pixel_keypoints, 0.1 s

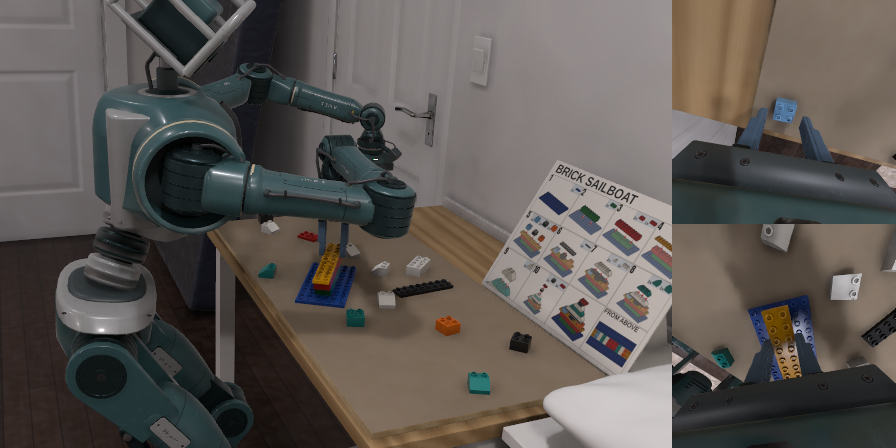R -7 53 1599, -5 94 34, 99 10 -12, 31. L 81 -66 1981, -4 94 34, -89 12 -45, 46. Base. Camera 650, 5 -94 -33

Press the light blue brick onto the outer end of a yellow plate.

R499468504485548503505552504 L533392501520463500542459501 B500500500
